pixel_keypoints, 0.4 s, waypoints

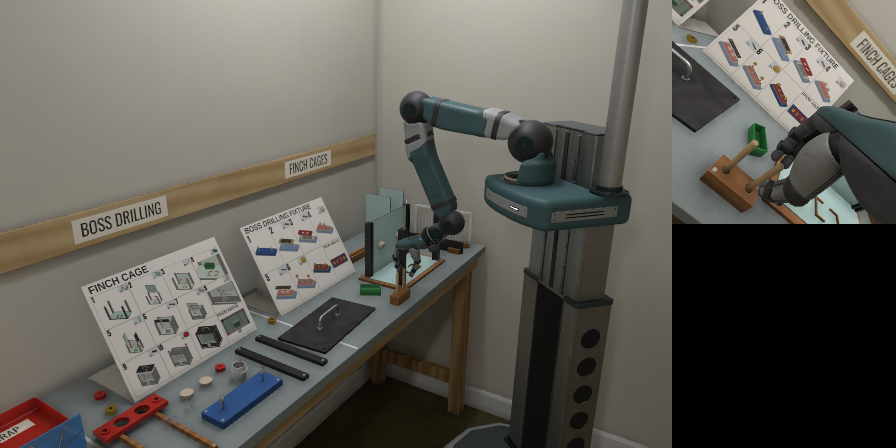R 215 145 1772, -16 90 41, -82 -35 45, 27, tips 15 13 124, 21 55 126, 4 56 125. Base. Camera 798, -2 -95 -31

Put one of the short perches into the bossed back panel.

R575520500574575499559564501t500500500i500500500m500500500
